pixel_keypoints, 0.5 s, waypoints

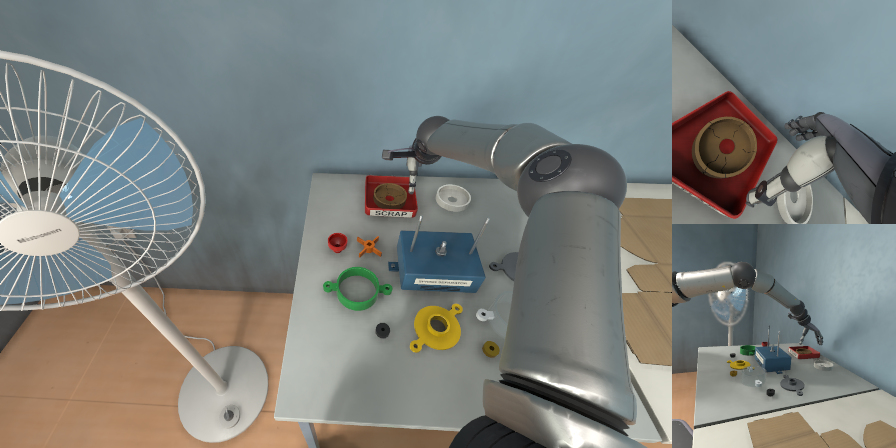R 186 -118 784, 0 67 74, 14 -73 67, 81, tips 13 -12 102, 18 92 103, 3 92 104, -11 92 101. Base. Head -22 48. Camera 581, 0 -67 -74

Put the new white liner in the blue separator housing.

R630383538615461536616424531t500500500i500500500m500500500r500500500 B500500500 E501500
